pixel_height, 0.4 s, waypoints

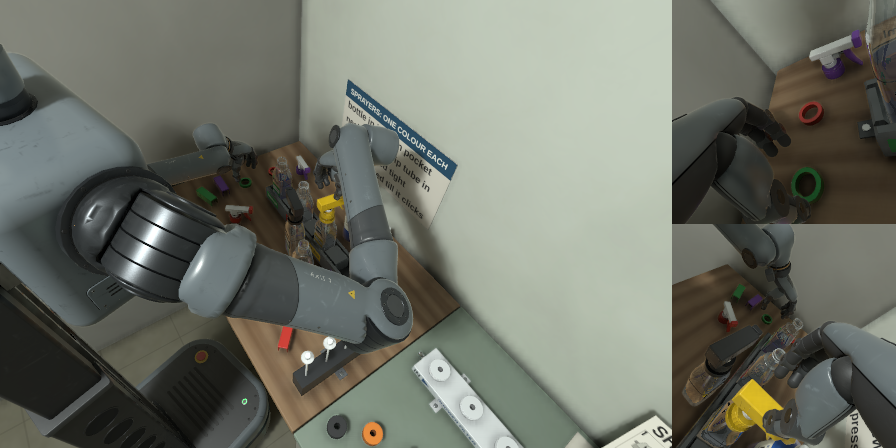R 46 651 658, 1 100 -1, -64 1 77, 35, tips 16 21 124, 26 73 125, 6 73 124, -15 73 121. L -223 845 910, 1 100 2, -42 2 -91, 58, tips 17 -9 124, 27 -84 124, 6 -84 125, -16 -84 121. Base. Camera 907, 7 77 64, 100 -9 0

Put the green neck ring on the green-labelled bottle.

R329188256500500500501t500501500i500500500m500500500r500500500 L244171057500500500501t500500500i500500500m500500500r500500500 B500500500
